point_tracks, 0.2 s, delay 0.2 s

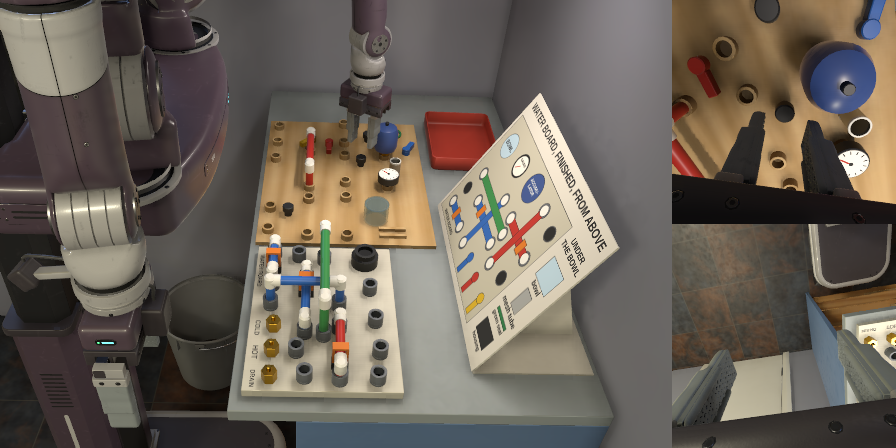R -214 160 710, -4 77 63, -2 -63 77, 94. L 56 -182 1409, -4 78 63, 87 34 -36, 36. Base. Camera 828, 4 -77 -63
0: (115.0, 293.7, 0.634)
1: (122.1, 419.5, 0.666)
2: (145.0, 332.6, 0.754)
10: (365.4, 85.5, 1.334)
11: (373.1, 140.8, 1.399)
12: (349.9, 133.1, 1.420)
base: (0.000, 0.000, 0.000)

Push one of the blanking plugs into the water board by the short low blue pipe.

0: (115.1, 293.9, 0.634)
1: (122.2, 419.7, 0.666)
2: (145.1, 332.8, 0.754)
10: (363.8, 99.6, 1.353)
11: (371.5, 153.6, 1.418)
12: (348.5, 145.7, 1.438)
